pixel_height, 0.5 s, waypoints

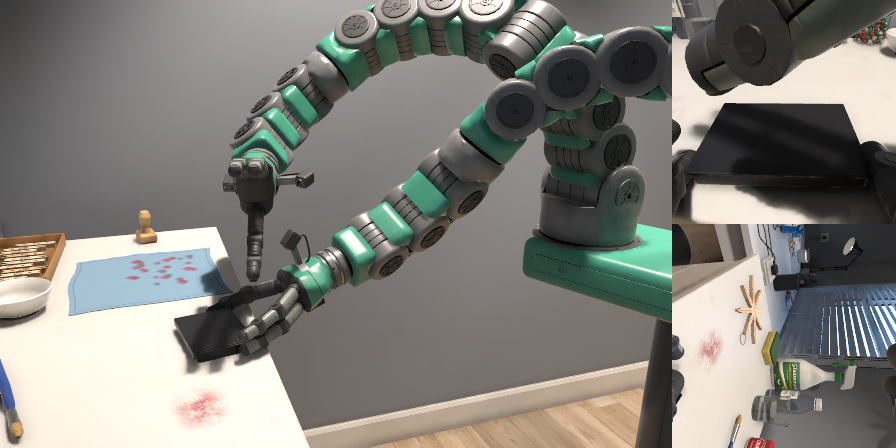R -111 206 704, 4 22 -97, 1 -97 -22, 126, tips 0 -75 146, 12 74 147, -12 74 147. L -142 351 718, -83 29 -48, -48 7 87, 110, tips 0 58 150, 12 -74 147, -12 -63 149. Camera 369, 0 28 96, 100 1 0

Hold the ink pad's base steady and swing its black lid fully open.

R250222163500502500500i500500500m500500500 L237322018500506500484t500478502m500522503
